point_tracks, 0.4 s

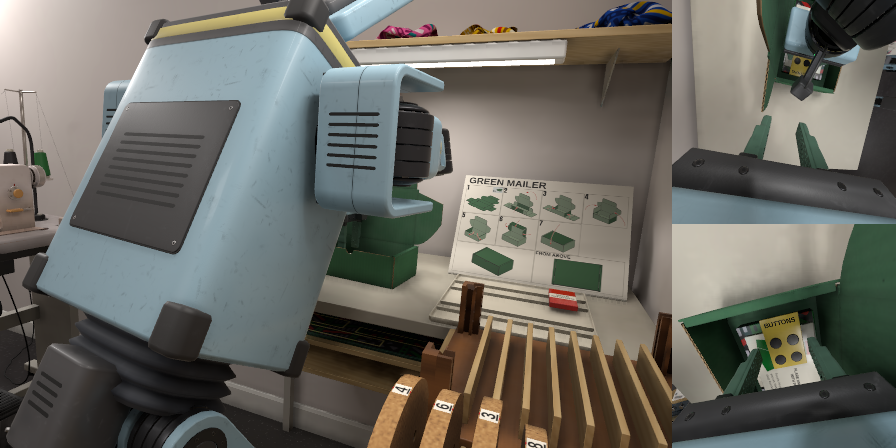R 35 59 1218, -5 98 18, 52 -13 85, 64. L -57 -122 1286, 12 99 6, -52 11 -84, 35. Base. Camera 335, 5 -98 -17
0: (350.0, 200.9, 1.196)
1: (339.9, 247.2, 1.182)
2: (355.0, 241.9, 1.253)
10: (310.3, 139.0, 1.279)
11: (309.8, 181.0, 1.263)
12: (320.5, 180.3, 1.310)
base: (0.000, 0.000, 0.000)

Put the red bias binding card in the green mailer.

0: (367.4, 185.7, 1.158)
1: (355.6, 233.0, 1.147)
2: (373.5, 228.8, 1.212)
10: (310.2, 138.9, 1.279)
11: (309.7, 180.9, 1.263)
12: (320.5, 180.2, 1.310)
